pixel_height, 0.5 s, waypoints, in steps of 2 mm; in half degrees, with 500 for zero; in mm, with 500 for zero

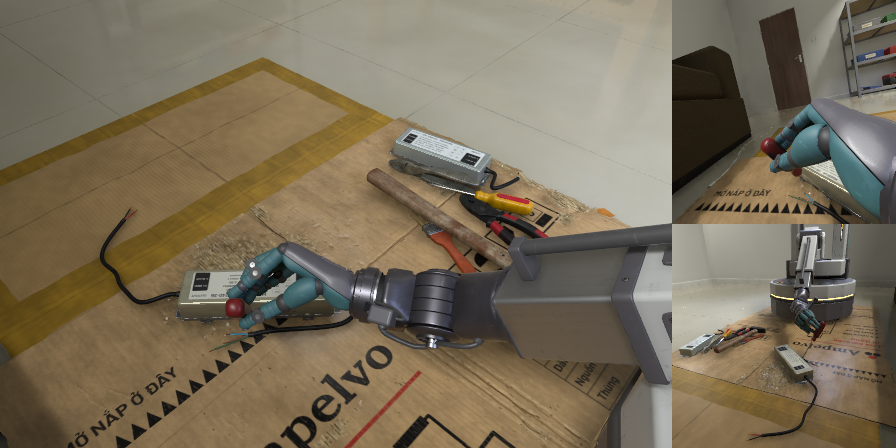R -112 503 404, -87 41 -25, -44 -47 76, 19, tips 9 24 128, 21 59 122, 9 56 123, -13 52 118, -28 57 108. Camera 655, 0 68 73, 100 0 0

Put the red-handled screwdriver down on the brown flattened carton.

R242304075503499500485t499516497i500500500m497490496r500498499l500500500
